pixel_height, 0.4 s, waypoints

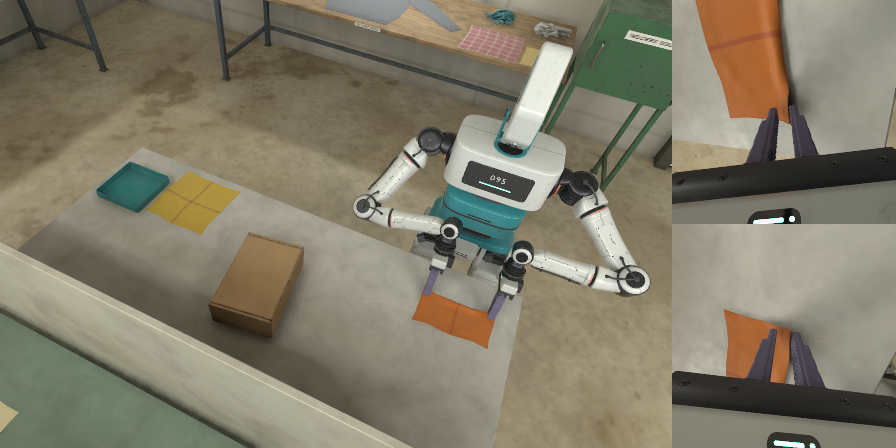R 417 1303 844, -13 94 -30, 37 33 87, 23. L 627 1302 757, -12 94 -30, 37 33 87, 19. Base. Camera 1327, 5 75 65, 100 -7 0

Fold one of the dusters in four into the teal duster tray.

R429283042509500496505 L493307042509500497510 B500500500
